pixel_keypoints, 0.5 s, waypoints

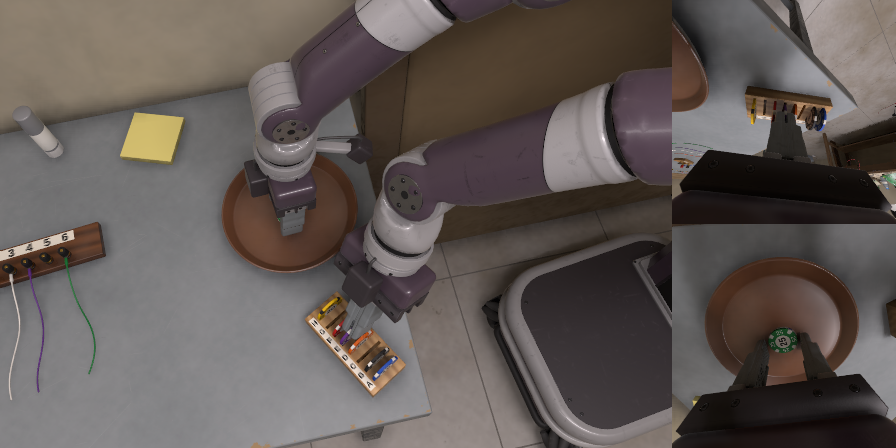R -67 -20 787, -7 45 89, 32 86 -40, 45. L 26 115 690, -26 69 68, 67 63 -39, 2. Camera 727, -4 -41 -91

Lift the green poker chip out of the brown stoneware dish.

R448403500443450497454502502 L554547506527654507516639504
